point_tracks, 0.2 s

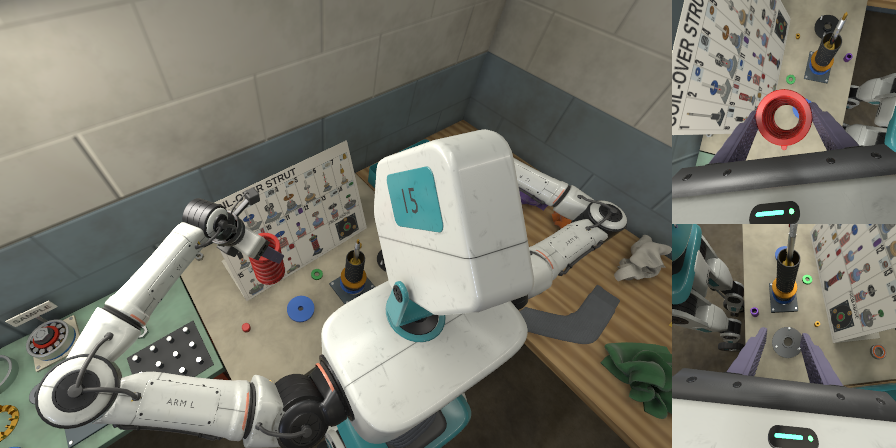R 262 -8 1048, -54 67 51, -39 -74 55, 56. L -180 62 861, 22 28 93, 82 46 -33, 83. Base. Camera 1856, 2 -61 -80
0: (448.5, 192.3, 0.987)
1: (427.3, 229.7, 1.027)
2: (414.2, 211.3, 1.069)
10: (240.9, 236.0, 0.749)
11: (279.2, 257.9, 0.844)
12: (248.4, 237.9, 0.878)
base: (0.000, 0.000, 0.000)

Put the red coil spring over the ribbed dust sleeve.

0: (448.8, 192.5, 0.987)
1: (427.5, 229.8, 1.027)
2: (414.4, 211.4, 1.069)
10: (262.0, 227.0, 0.744)
11: (296.9, 249.7, 0.839)
12: (269.7, 231.1, 0.871)
